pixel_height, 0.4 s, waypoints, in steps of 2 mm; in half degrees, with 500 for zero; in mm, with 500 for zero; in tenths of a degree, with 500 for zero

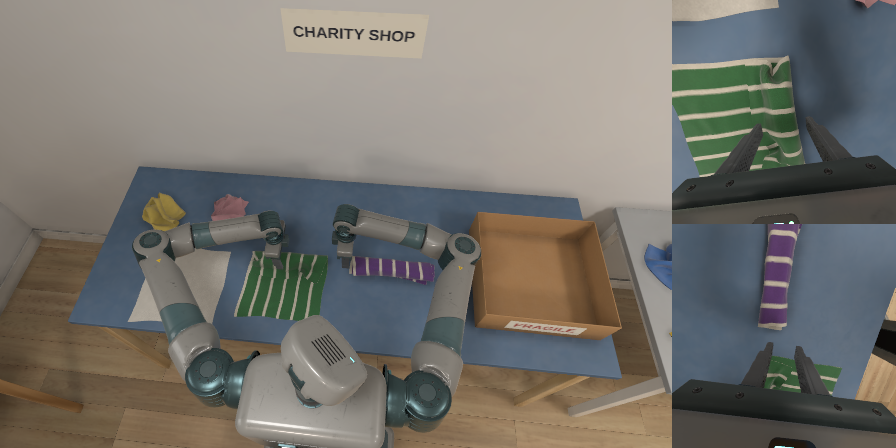R 13 1286 663, 0 100 1, -11 1 -99, 40. L -224 1355 716, 1 99 11, 11 -11 99, 80. Base. Camera 2245, -1 85 53, 100 2 0

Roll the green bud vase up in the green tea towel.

R345258479 L281249447488500502500 B500500500
